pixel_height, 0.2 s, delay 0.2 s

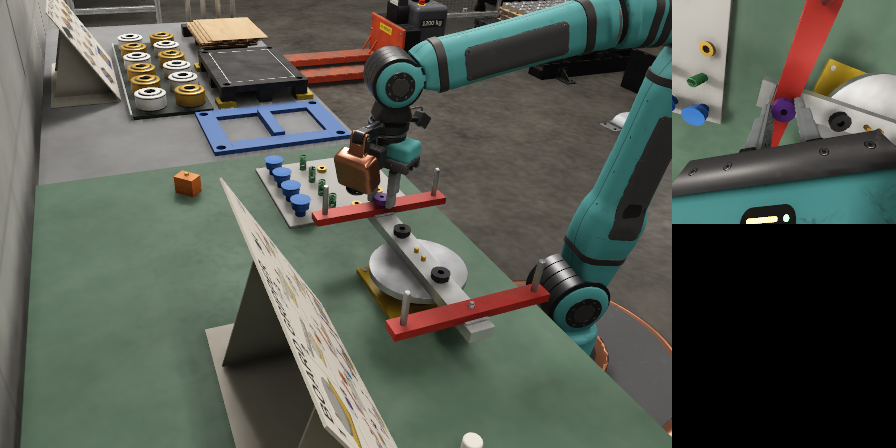R 105 529 915, 0 100 0, 81 0 -59, 28. Base. Camera 632, 2 54 84, 100 -4 0

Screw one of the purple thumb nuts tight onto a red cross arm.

R381196103500621500492 B500500500
